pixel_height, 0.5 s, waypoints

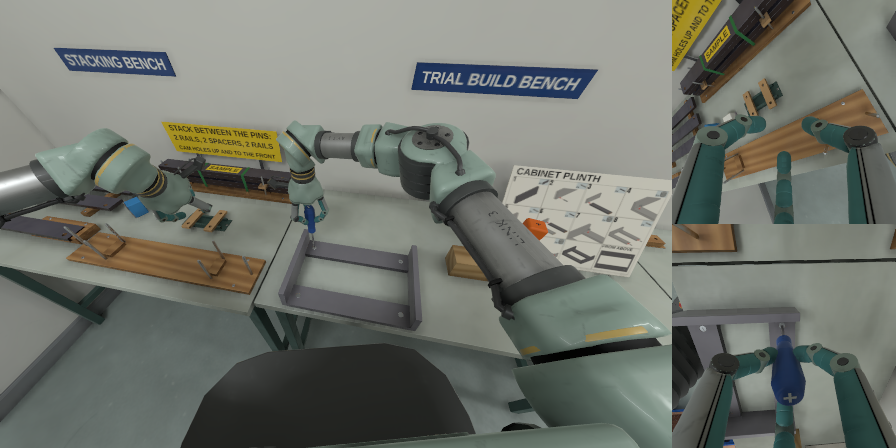R -78 462 480, 1 100 6, 67 -5 74, 21, tips 0 -16 145, 17 10 145, -17 11 145. L -365 375 432, -11 84 54, 96 23 -15, 48, tips 0 31 146, 28 -16 147, -28 -16 146. Base. Camera 623, 0 71 70, 100 0 0

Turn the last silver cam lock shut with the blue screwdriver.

R309219151500559500485t499512494i478489487m523492487 L191205248500500500499t500500500i500500500m500500500 B500500500
